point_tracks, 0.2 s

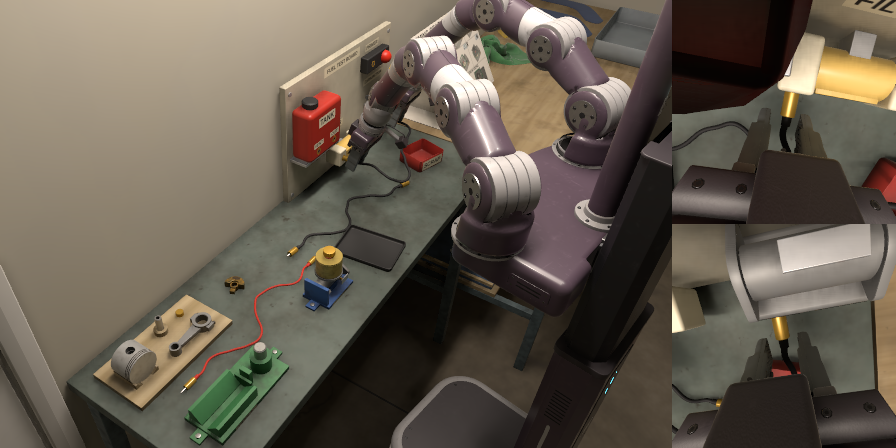R 172 -303 1695, -26 63 73, 54 -53 65, 30. L 51 -165 1570, -29 61 74, 54 -53 65, 30. Base. Camera 959, 3 -77 -64
0: (409.2, 84.2, 1.607)
1: (390.4, 121.3, 1.679)
2: (398.8, 114.0, 1.712)
10: (369.0, 128.2, 1.482)
11: (358.9, 156.7, 1.587)
12: (349.2, 165.3, 1.554)
base: (0.000, 0.000, 0.000)

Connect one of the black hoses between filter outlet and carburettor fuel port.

0: (411.7, 85.1, 1.605)
1: (392.7, 122.3, 1.677)
2: (401.1, 115.0, 1.710)
10: (371.7, 128.9, 1.478)
11: (361.4, 157.5, 1.583)
12: (351.7, 166.1, 1.551)
